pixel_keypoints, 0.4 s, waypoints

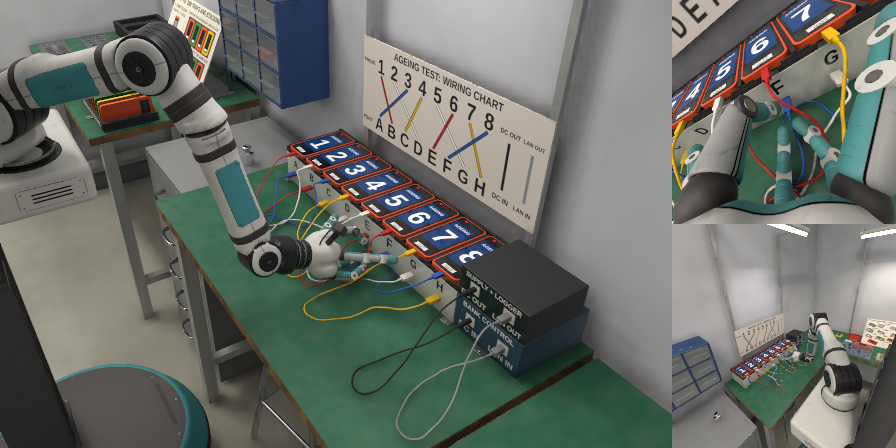R 60 62 1320, 83 0 57, -22 93 31, 22, tips 0 -19 147, 113 -36 129, 11 15 147, -11 16 147, -112 -37 129. Base. Camera 861, -1 -82 -57

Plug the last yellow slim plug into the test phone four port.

R483547503532528501527558503t500500500i501500500m500500500r500501501l500500500
